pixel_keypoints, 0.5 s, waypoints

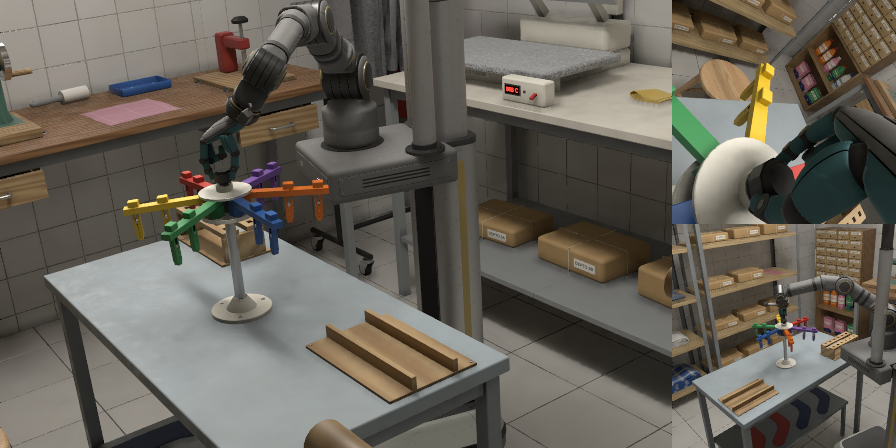R -210 -93 1706, 9 93 35, -93 -4 36, 18, tips 14 18 104, 14 60 105, 5 38 53. Base. Camera 775, -9 -93 -35

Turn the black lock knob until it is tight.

R378328500391423501382421500t500515496i501483495m500500500 B500500500
